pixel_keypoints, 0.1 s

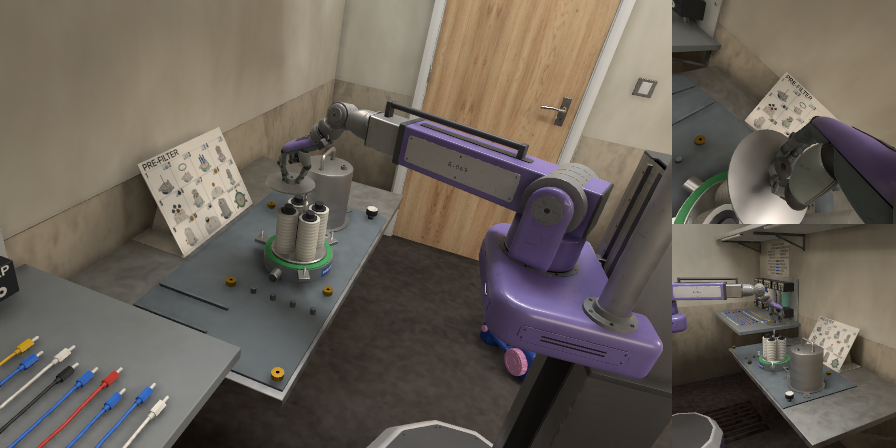R -122 -128 1318, -16 85 51, -93 -31 22, 20, tips 14 30 121, 23 65 123, 5 66 123, -8 29 63, -17 31 56. Base. Camera 1555, 14 -86 -49

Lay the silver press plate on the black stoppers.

R475373516474434517466431514t504527488i498486496m500486494r500500499l500500501 B500500500
